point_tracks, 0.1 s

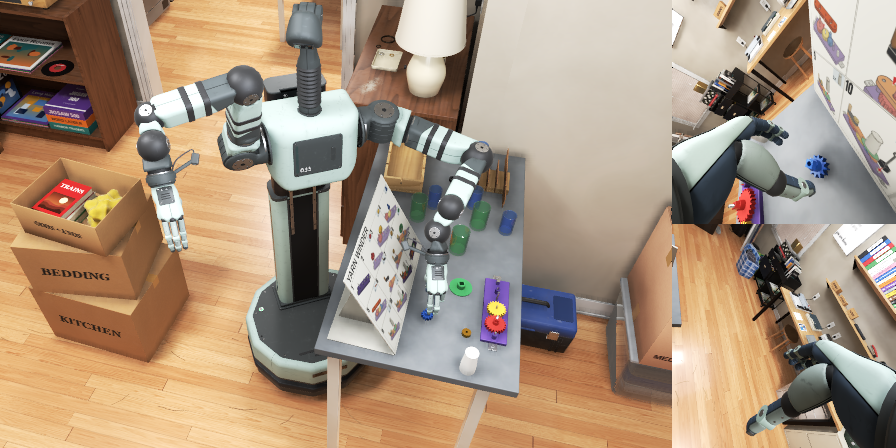R -359 16 1356, -1 71 71, 32 68 -67, 81, tips 13 -10 103, 18 89 104, 3 90 105, -11 90 102. L 260 211 1636, -1 70 72, -3 -72 70, 63, tips 13 -2 105, 20 -78 106, 5 -78 105, -9 -33 56. Base. Camera 1382, 1 -71 -71
0: (169.0, 191.2, 1.271)
1: (175.7, 215.4, 1.390)
2: (181.9, 245.3, 1.323)
3: (0.013, -0.010, 0.103)
4: (0.018, 0.089, 0.104)
5: (0.003, 0.090, 0.105)
6: (-0.011, 0.090, 0.102)
10: (434.4, 271.2, 1.550)
11: (426.8, 287.0, 1.665)
12: (431.0, 311.3, 1.607)
13: (0.013, -0.002, 0.105)
14: (0.020, -0.078, 0.106)
15: (0.005, -0.078, 0.105)
16: (-0.009, -0.033, 0.056)
base: (0.000, 0.000, 0.000)

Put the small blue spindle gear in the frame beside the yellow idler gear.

0: (169.2, 191.1, 1.271)
1: (175.8, 215.4, 1.390)
2: (182.0, 245.2, 1.323)
10: (433.0, 273.1, 1.556)
11: (425.4, 288.8, 1.670)
12: (429.5, 313.0, 1.612)
13: (0.013, -0.001, 0.105)
15: (0.006, -0.079, 0.105)
